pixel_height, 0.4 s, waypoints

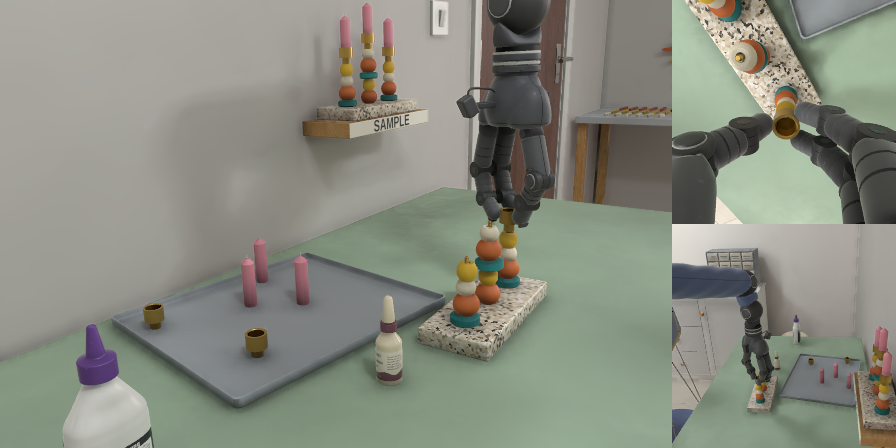R 233 206 783, 1 100 -1, -33 1 94, 18, tips 0 -22 177, 15 19 178, -15 18 178. Base. Camera 343, -1 27 96, 100 4 0

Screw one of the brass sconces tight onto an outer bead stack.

R509206136500580500484t500507498i500498499m500498498 B500500500
